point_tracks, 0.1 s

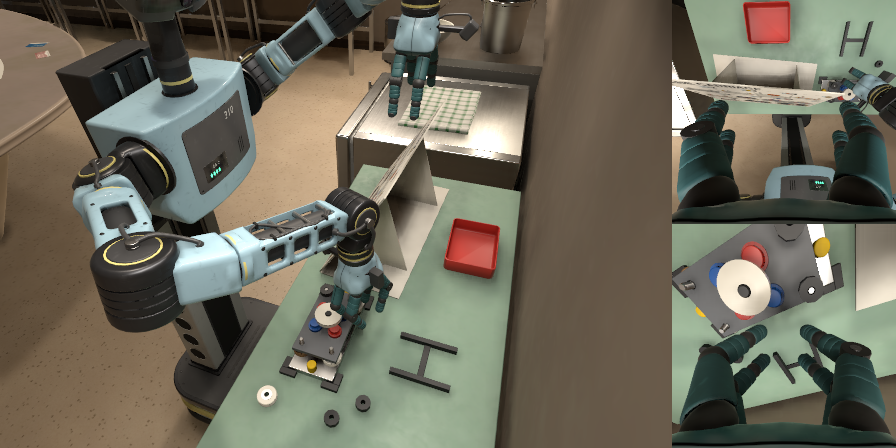R 50 158 777, 12 79 60, 71 -49 51, 33, tips 19 -25 131, 19 24 131, -19 24 131, -19 -24 131. L 136 -229 739, 4 74 67, -37 63 -68, 112, tips 19 66 131, 19 -66 131, -19 -66 131, -19 66 131. Base. Camera 729, -5 -74 -67
0: (356.1, 260.5, 0.705)
1: (352.3, 317.1, 0.764)
2: (371.7, 300.0, 0.790)
3: (0.019, -0.025, 0.131)
4: (0.019, 0.024, 0.131)
5: (-0.019, 0.024, 0.131)
6: (-0.019, -0.024, 0.131)
10: (418.1, 20.2, 0.659)
11: (402.5, 109.7, 0.695)
12: (420.6, 77.9, 0.784)
13: (0.019, 0.066, 0.131)
14: (0.019, -0.066, 0.131)
15: (-0.019, -0.066, 0.131)
16: (-0.019, 0.066, 0.131)
base: (0.000, 0.000, 0.000)

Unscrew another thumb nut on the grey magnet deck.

0: (353.1, 250.9, 0.753)
1: (347.9, 303.9, 0.813)
2: (368.6, 290.3, 0.836)
4: (0.019, 0.025, 0.131)
5: (-0.019, 0.024, 0.130)
10: (417.9, 20.2, 0.660)
11: (402.5, 109.6, 0.695)
12: (420.6, 77.9, 0.784)
